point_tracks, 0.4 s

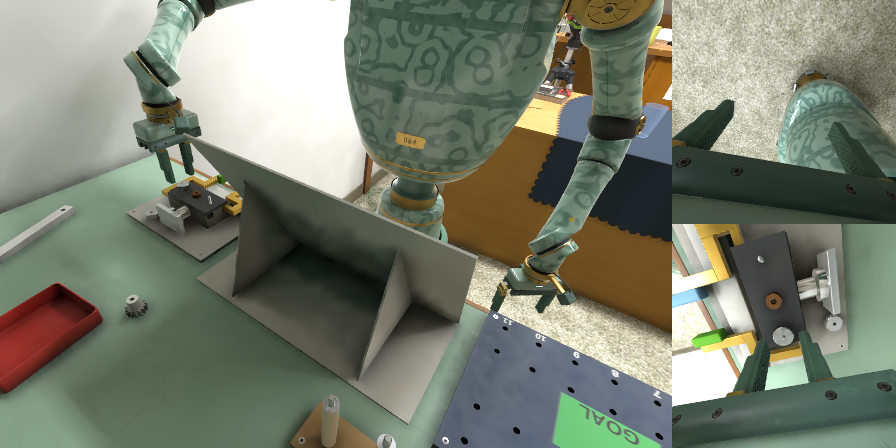R -332 -109 745, -5 79 61, -59 47 -66, 35. L 460 212 888, -5 79 61, -100 0 -8, 110. Base. Camera 1277, 4 -79 -61
0: (164.7, 116.8, 0.673)
1: (189.9, 167.2, 0.763)
2: (167.0, 176.9, 0.727)
10: (535.3, 273.5, 0.814)
11: (491.9, 307.3, 0.883)
12: (541.1, 306.3, 0.892)
base: (0.000, 0.000, 0.000)

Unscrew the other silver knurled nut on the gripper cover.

0: (168.6, 129.7, 0.689)
1: (192.9, 177.6, 0.780)
2: (170.6, 187.6, 0.744)
